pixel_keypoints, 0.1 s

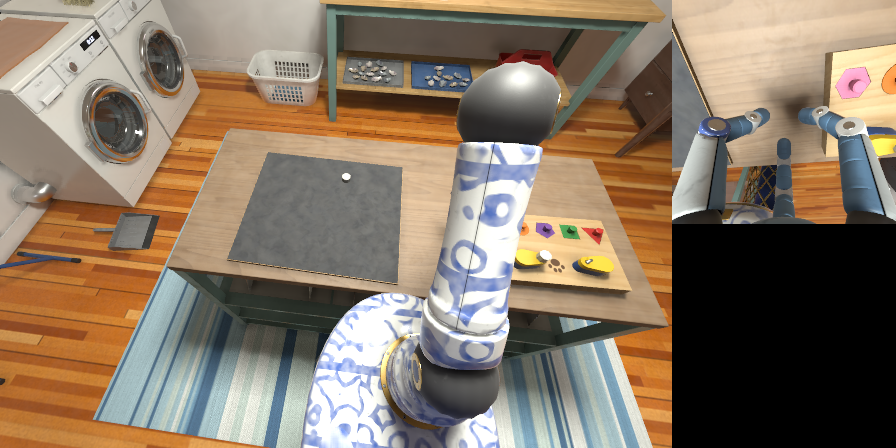R 364 -32 793, 0 51 86, 73 58 -35, 39, tips 0 -27 147, 24 14 146, -24 14 146. Base. Camera 778, 0 -52 -85

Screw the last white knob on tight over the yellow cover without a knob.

R627430529602465522619478529t500500500i500500500m500500500 B500500500
